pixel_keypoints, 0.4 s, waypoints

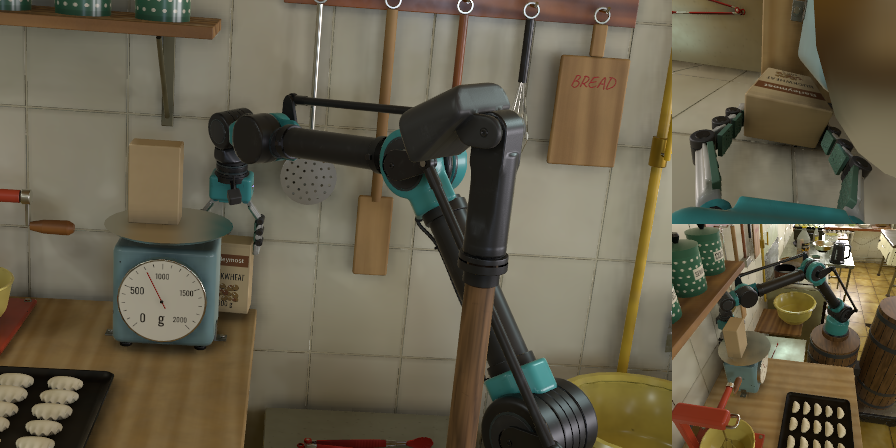R -218 46 1966, -7 91 41, -100 -8 2, 94. Camera 1603, 7 -96 -28

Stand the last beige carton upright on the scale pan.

R427389462452478461401470465
